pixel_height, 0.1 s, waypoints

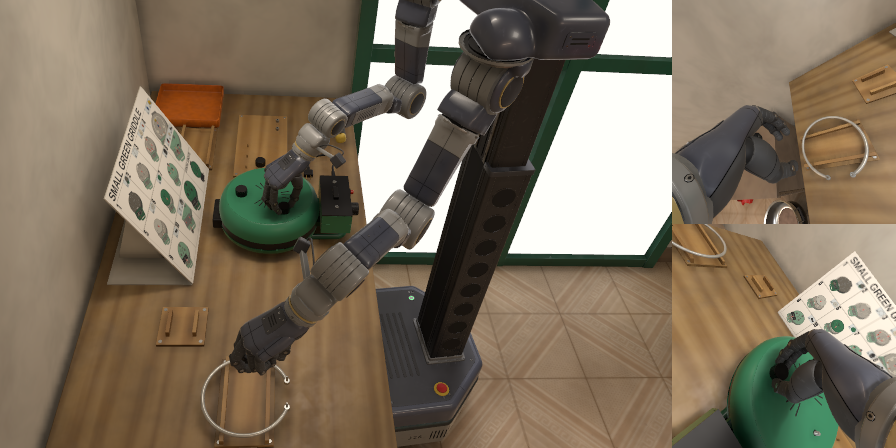R -49 970 1065, 0 100 0, -86 0 -50, 19, tips 15 28 124, 24 63 126, 7 62 125, -9 41 57, -21 41 52. L -53 884 581, 0 100 0, 95 0 32, 42, tips 15 -18 124, 23 -75 126, 6 -75 125, -10 -40 66, -21 -39 60. Base. Camera 1092, 5 69 72, 100 -8 0

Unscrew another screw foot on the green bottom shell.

R283204123499439499485t500516496i498490497m500492497r500500500l500500500 L263358208499501500501t500500500i500500500m500500500r500500500l500500499 B500500500
